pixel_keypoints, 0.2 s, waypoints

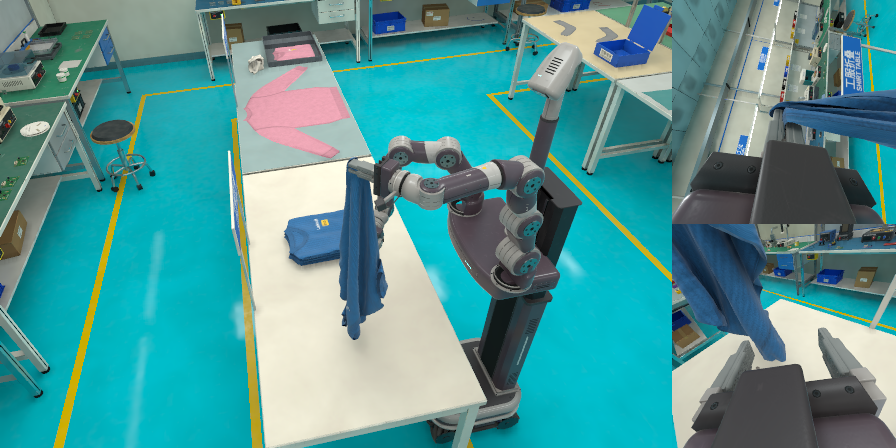R 85 110 1782, -48 77 -42, -86 -31 42, 93. L 50 -154 1268, -82 -36 44, 3 75 66, 7. Base. Camera 1536, -4 -75 -66

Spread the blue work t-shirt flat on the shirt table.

R535505506535549506508536503 L556438493521416499521408503 B500500500
